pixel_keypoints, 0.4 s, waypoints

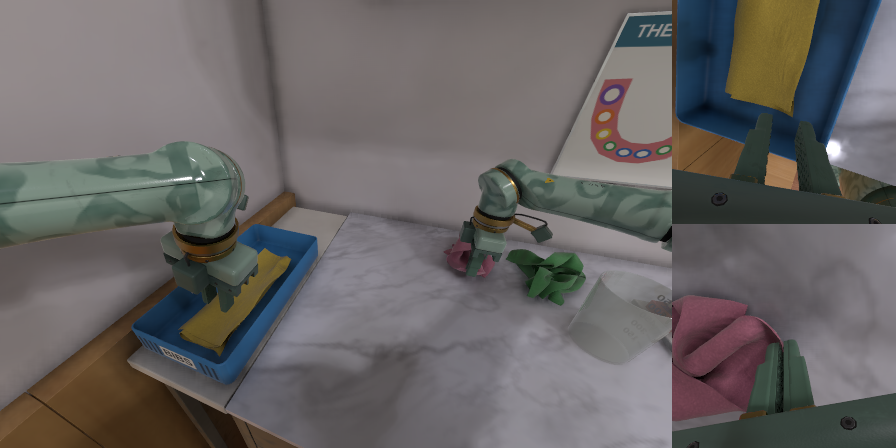R 310 104 565, 0 84 54, -35 50 -79, 2. L -183 116 384, -21 76 62, 91 38 -15, 22. Base. Head -25 32. Camera 424, 0 -85 -53

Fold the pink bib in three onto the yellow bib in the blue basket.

R666450375640516418643530407 L382518466417604493390587505 B500500500
